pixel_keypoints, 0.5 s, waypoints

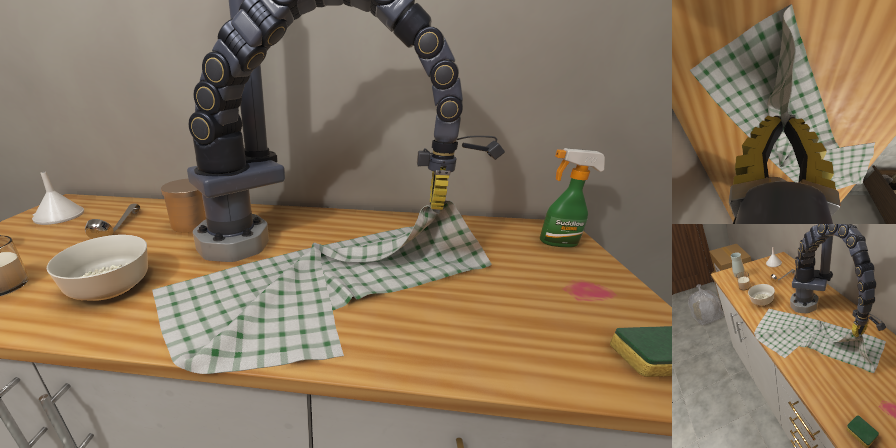R 200 -48 684, -1 90 43, -16 43 -89, 2. Camera 1297, 0 -90 -43

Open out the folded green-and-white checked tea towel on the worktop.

R600387671593460661593467660
